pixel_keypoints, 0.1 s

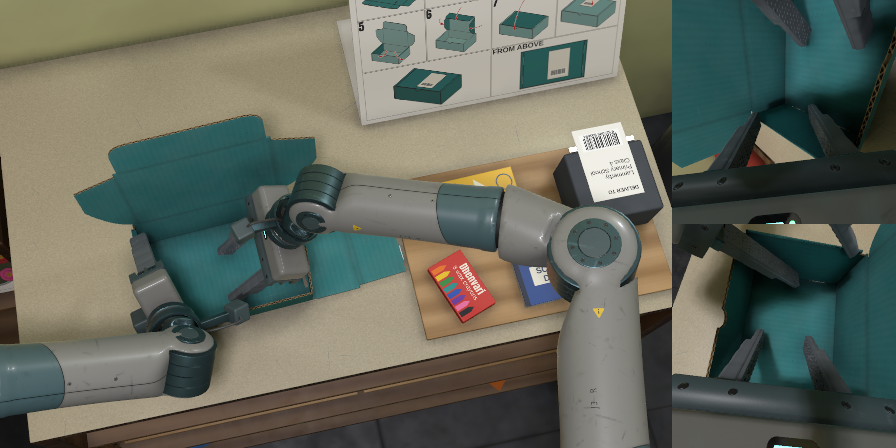R -152 70 1352, -51 39 77, -26 -92 30, 61. L -264 60 1316, -32 -40 86, 32 81 50, 74. Base. Camera 1324, 0 -32 -95

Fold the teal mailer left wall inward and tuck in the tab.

R432529510405614510392535511 L329618515329601513304527518 B500500500
